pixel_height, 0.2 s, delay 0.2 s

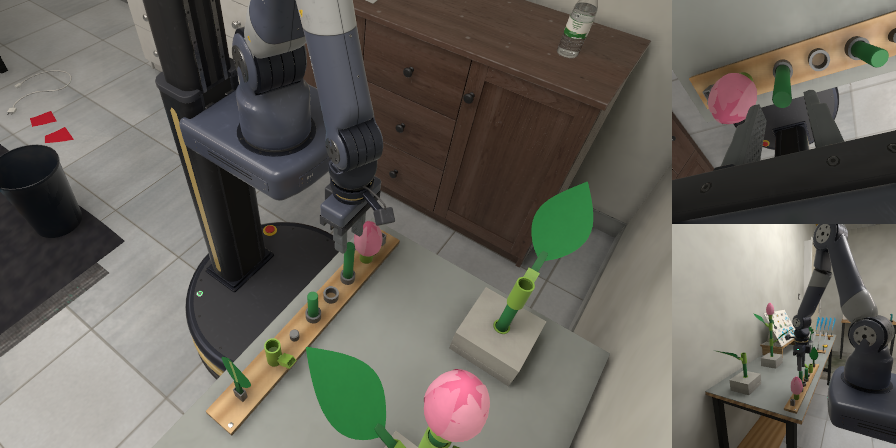R 35 703 558, 0 100 0, -61 0 -79, 40. Base. Camera 850, 1 77 64, 100 -2 0

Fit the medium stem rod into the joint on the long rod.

R349236147 B500500500
